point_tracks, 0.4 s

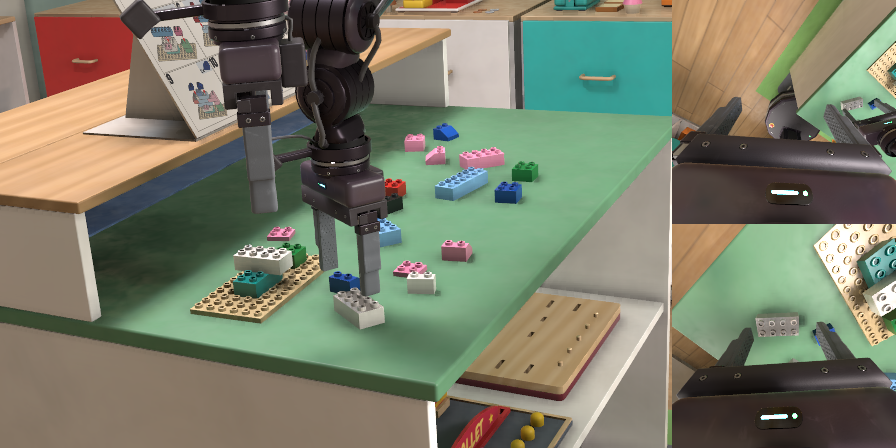R 14 53 1255, 7 94 33, -48 -26 84, 84. L -63 -41 956, 8 94 34, -8 -33 94, 110. Base. Camera 519, -8 -94 -33
0: (339.9, 167.6, 1.215)
1: (371.0, 284.1, 1.211)
2: (325.5, 256.9, 1.298)
10: (247.3, 35.0, 0.916)
11: (260.6, 154.2, 1.017)
12: (262.7, 198.5, 0.895)
base: (0.000, 0.000, 0.000)

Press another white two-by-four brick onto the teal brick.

0: (346.7, 179.0, 1.212)
1: (377.2, 296.1, 1.208)
2: (334.2, 267.5, 1.296)
10: (247.3, 35.2, 0.916)
11: (260.6, 154.4, 1.017)
12: (262.7, 198.7, 0.895)
